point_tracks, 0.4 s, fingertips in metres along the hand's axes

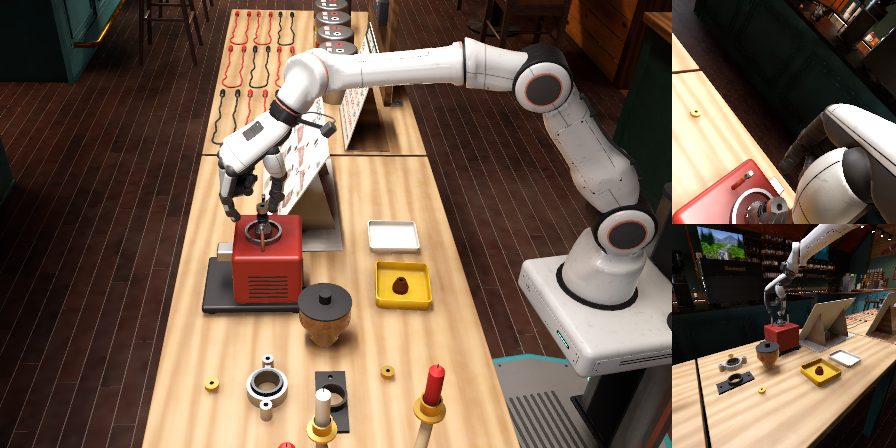R -167 -30 1323, -4 80 60, -90 23 -36, 37, tips 20 23 177, 21 101 178, 9 61 105, -14 57 94, -30 55 85. Base. Camera 1780, 4 -80 -60
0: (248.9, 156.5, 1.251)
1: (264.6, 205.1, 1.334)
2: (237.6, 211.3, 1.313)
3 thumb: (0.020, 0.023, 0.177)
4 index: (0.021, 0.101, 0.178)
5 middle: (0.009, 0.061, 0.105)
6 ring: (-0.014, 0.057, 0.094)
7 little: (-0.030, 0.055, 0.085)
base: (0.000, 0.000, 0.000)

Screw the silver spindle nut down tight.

0: (233.5, 158.8, 1.243)
1: (246.7, 208.4, 1.322)
2: (225.6, 213.1, 1.306)
3 thumb: (0.021, 0.037, 0.175)
4 index: (0.021, 0.102, 0.178)
5 middle: (0.009, 0.062, 0.106)
6 ring: (-0.014, 0.057, 0.093)
